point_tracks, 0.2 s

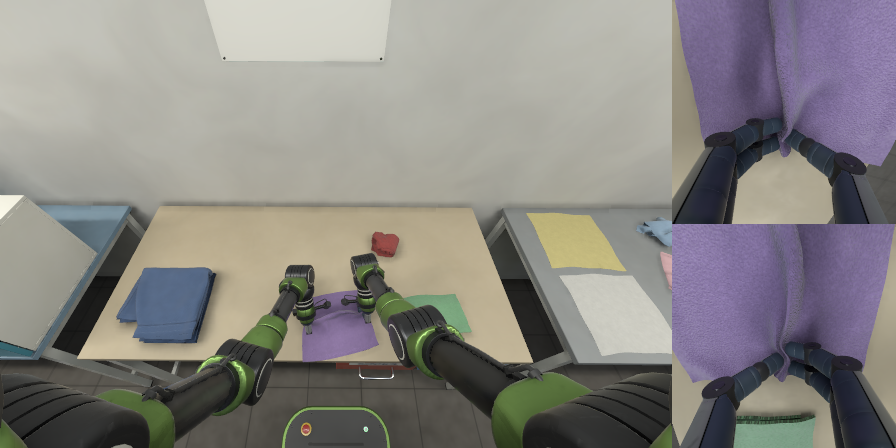R 102 325 1013, 0 61 79, -18 -78 60, 1, tips 0 -9 142, 12 10 145, -12 10 144. L -100 354 991, -1 61 79, 19 78 -60, 2, tips 0 9 142, 12 -10 145, -12 -10 144. Base. Head 0 52. Camera 1796, 0 -62 -79
0: (365.6, 298.3, 0.918)
1: (363.5, 314.0, 1.006)
2: (362.1, 308.4, 1.019)
3: (0.000, -0.009, 0.142)
4: (0.012, 0.010, 0.145)
5: (-0.012, 0.010, 0.144)
10: (304.6, 309.2, 0.895)
11: (307.7, 324.2, 0.984)
12: (306.9, 318.1, 0.997)
13: (0.000, 0.009, 0.142)
14: (0.012, -0.010, 0.145)
15: (-0.012, -0.010, 0.144)
base: (0.000, 0.000, 0.000)
head: (0.001, 0.900)

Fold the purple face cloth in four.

0: (365.8, 299.0, 0.916)
1: (364.0, 316.2, 1.001)
2: (361.9, 307.7, 1.020)
3: (0.000, -0.018, 0.145)
4: (0.012, 0.018, 0.146)
5: (-0.012, 0.018, 0.146)
10: (304.8, 310.7, 0.892)
11: (308.3, 329.0, 0.974)
12: (306.7, 316.3, 1.001)
13: (0.000, 0.024, 0.146)
14: (0.012, -0.023, 0.147)
15: (-0.012, -0.023, 0.147)
head: (0.004, 0.901)
